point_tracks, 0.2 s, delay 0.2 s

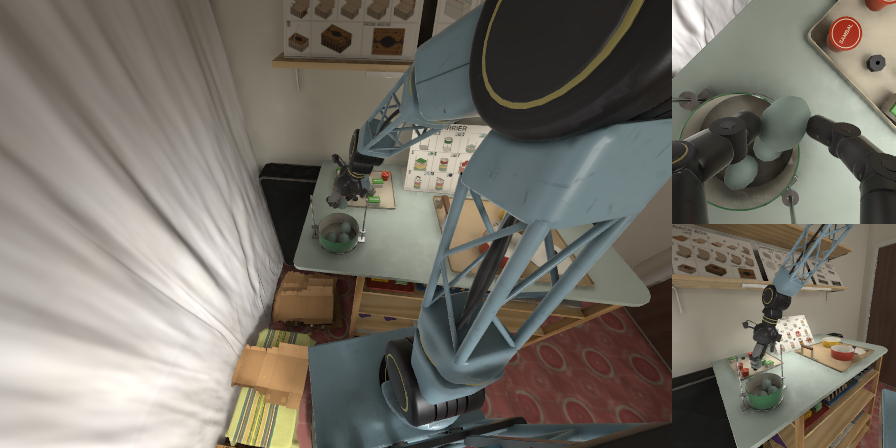R 25 -87 822, -20 38 90, 80 -46 38, 37, tips 0 -31 176, 30 120 160, 0 29 178, -30 120 160. Base. Camera 697, 0 -67 -74
0: (350.4, 181.2, 0.714)
1: (335.5, 202.6, 0.811)
2: (347.8, 196.1, 0.832)
3: (0.000, -0.031, 0.176)
4: (0.030, 0.120, 0.160)
5: (0.000, 0.029, 0.178)
6: (-0.030, 0.120, 0.160)
base: (0.000, 0.000, 0.000)

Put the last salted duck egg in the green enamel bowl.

0: (338.7, 199.0, 0.724)
1: (327.4, 217.0, 0.825)
2: (337.0, 212.4, 0.840)
3: (0.000, -0.023, 0.174)
5: (0.000, 0.017, 0.174)
